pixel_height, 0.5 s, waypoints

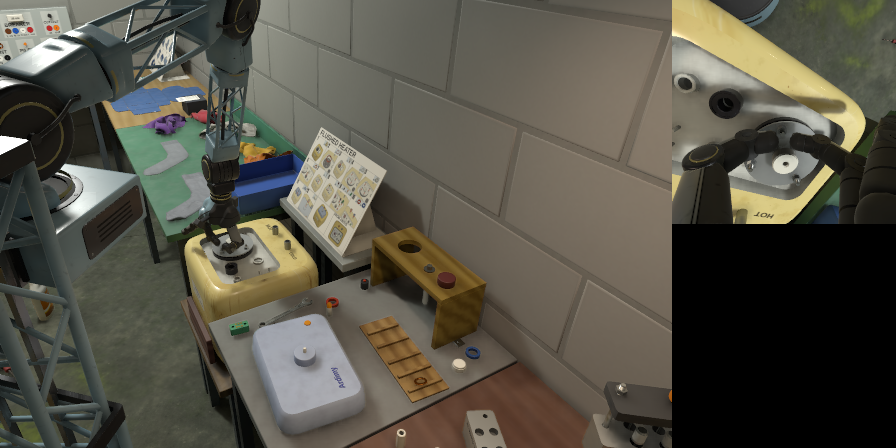R -344 837 1243, -12 99 8, -82 -15 55, 13, tips 0 -19 158, 30 122 159, 0 17 161, -30 125 157. Camera 878, 0 52 85, 100 0 0

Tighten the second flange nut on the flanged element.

R221249027500500499499t500500500i500503497m500500500r500500500
